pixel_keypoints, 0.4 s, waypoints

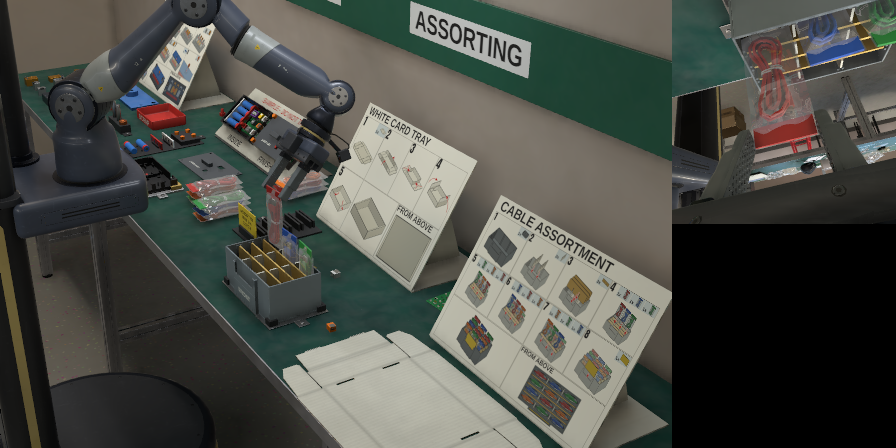R -121 -71 1957, -55 83 -1, 56 36 -74, 55. Base. Camera 1000, 0 -90 -44

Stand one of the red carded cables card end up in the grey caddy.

R471406512432470511449486513 B500500500
